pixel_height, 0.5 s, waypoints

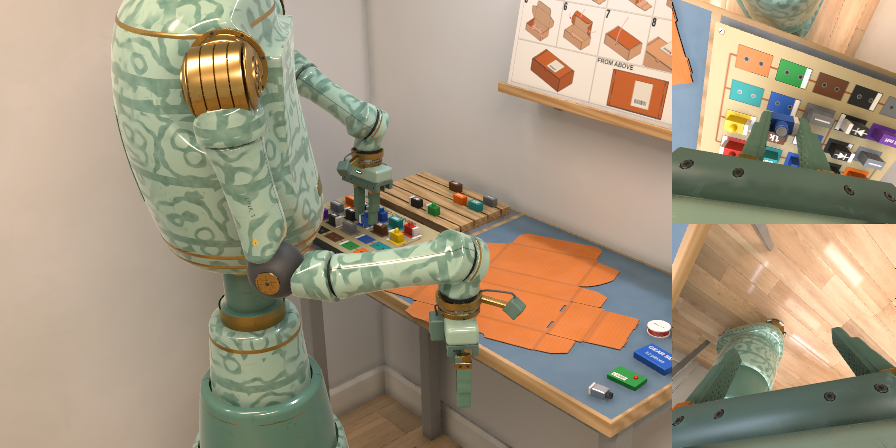R 137 869 1244, 0 100 0, -2 0 -100, 110. L 8 876 1872, -7 100 -6, -66 0 76, 31. Base. Camera 927, -3 43 90, 100 7 0

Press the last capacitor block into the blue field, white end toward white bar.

R459376058500500500500 L364222038500509500470 B500500500
